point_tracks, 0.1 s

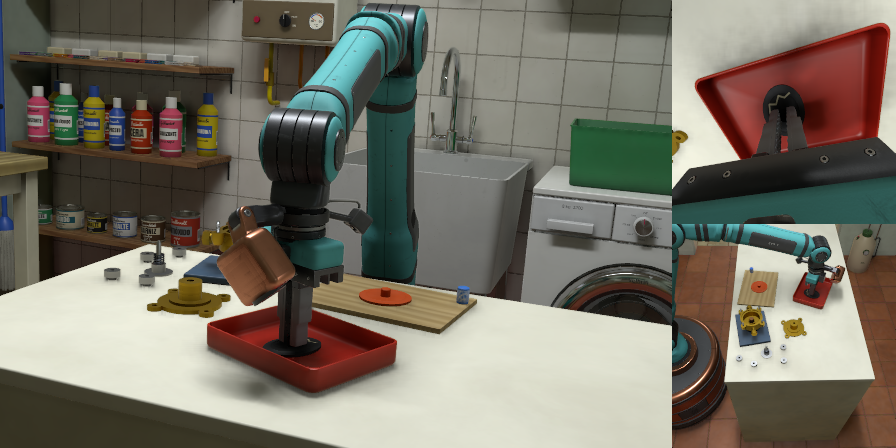R -51 130 960, -6 98 21, 70 19 -69, 9. Camera 351, 6 -98 -21
0: (297.1, 234.0, 0.935)
1: (284.3, 328.4, 0.970)
2: (300.5, 335.4, 0.950)

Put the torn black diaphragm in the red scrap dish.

0: (297.3, 235.2, 0.936)
1: (279.3, 327.3, 0.978)
2: (306.0, 338.8, 0.944)
